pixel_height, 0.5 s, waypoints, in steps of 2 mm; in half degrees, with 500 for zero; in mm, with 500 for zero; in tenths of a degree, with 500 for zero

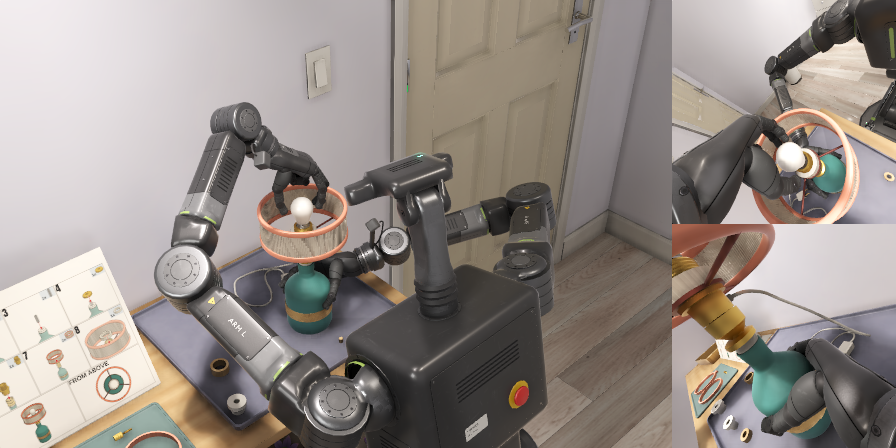R -103 1075 1251, -55 34 -77, -82 -1 58, 94, tips 15 -9 122, 21 103 124, 4 97 126, -13 98 122, -28 106 100. L -99 852 1259, 0 100 0, -94 0 -34, 53, tips 15 -12 124, 23 -81 126, 7 -80 126, -10 -41 60, -22 -40 55. Base. Camera 1910, -2 58 81, 100 3 0

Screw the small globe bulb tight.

R304293418500500500485t500503500i500497501m500495500r500498500 L299204529500410500499t500500500i500501500m500500500r500500506l501500504 B500500500
